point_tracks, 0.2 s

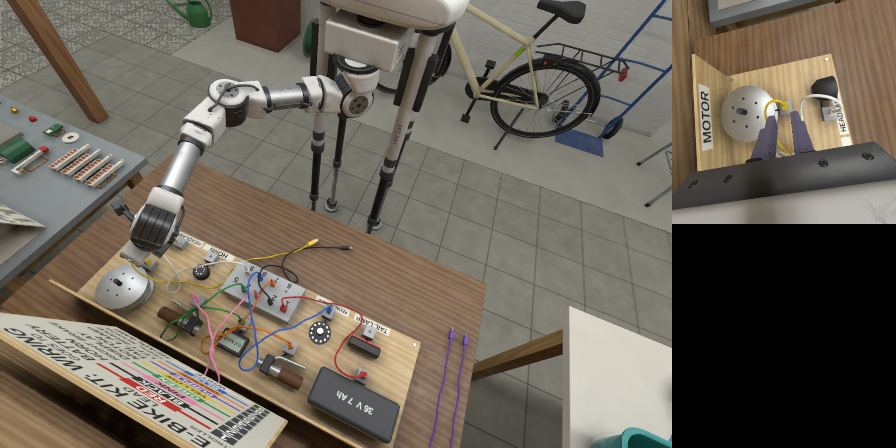R -483 63 770, -57 27 78, 38 -75 54, 20. Base. Camera 1658, 9 -56 -83
0: (147.9, 237.1, 0.677)
1: (137.4, 254.6, 0.760)
2: (148.8, 241.9, 0.781)
base: (0.000, 0.000, 0.000)

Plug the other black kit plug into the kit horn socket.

0: (149.0, 215.1, 0.647)
1: (146.9, 243.7, 0.732)
2: (156.5, 230.3, 0.754)
